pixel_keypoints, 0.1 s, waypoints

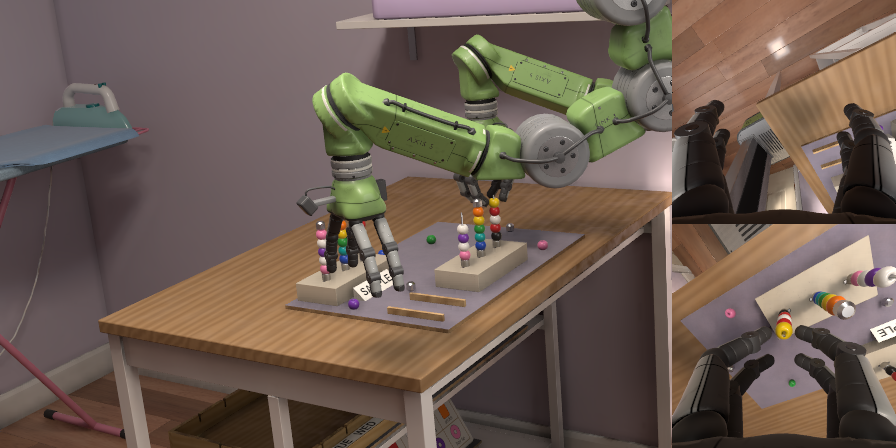R 283 -54 2091, 11 96 27, -87 22 -44, 25, tips 18 -21 147, 18 20 147, -18 20 147, -18 -20 146. L 41 73 1661, 11 96 27, -43 -20 88, 126, tips 18 74 147, 18 -74 147, -18 -74 147, -18 74 147. Base. Camera 676, -11 -96 -27

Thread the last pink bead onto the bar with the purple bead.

R656338503670428503649436502t500501500i500500500m500500500r500500500 L519456500505554500550590500 B500500500
